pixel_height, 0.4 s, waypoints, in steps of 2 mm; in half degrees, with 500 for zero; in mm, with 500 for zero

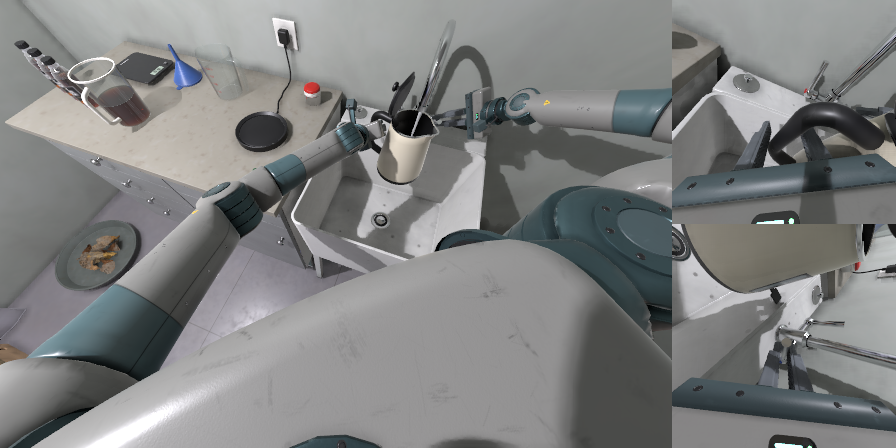R 353 540 671, -48 63 60, -31 -77 55, 13. L 140 566 650, 43 52 73, 85 -51 -13, 49. Camera 1476, 0 90 44, 100 0 0

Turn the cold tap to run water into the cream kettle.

R436121466497498500496 L375130456498500498497
